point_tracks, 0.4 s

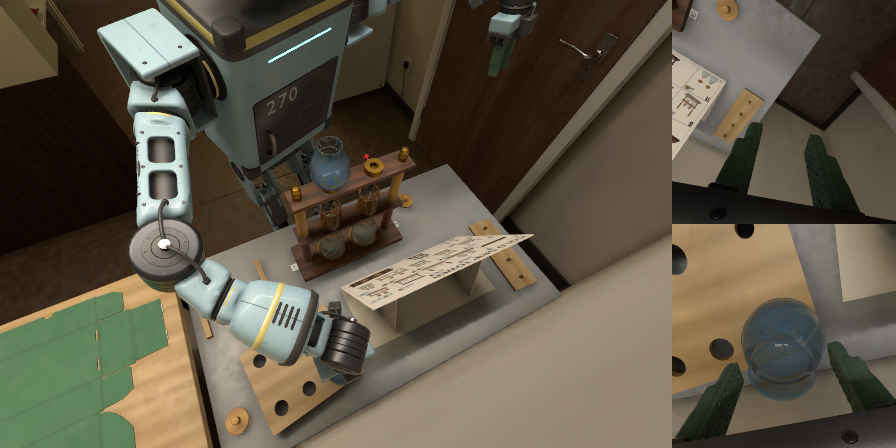R 14 306 679, -1 51 86, 91 -36 22, 74. L 398 -385 752, 13 61 78, 70 -61 37, 38. Base. Camera 1604, 0 -52 -86
0: (342.9, 353.5, 0.576)
1: (321.7, 371.5, 0.669)
2: (360.0, 352.1, 0.690)
10: (513.5, 8.9, 0.659)
11: (503.5, 60.7, 0.763)
12: (491.6, 70.8, 0.741)
base: (0.000, 0.000, 0.000)

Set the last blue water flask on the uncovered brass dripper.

0: (343.1, 353.3, 0.576)
1: (330.3, 367.3, 0.673)
2: (352.3, 356.1, 0.685)
10: (513.5, 9.0, 0.659)
11: (503.5, 60.8, 0.763)
12: (491.6, 70.8, 0.741)
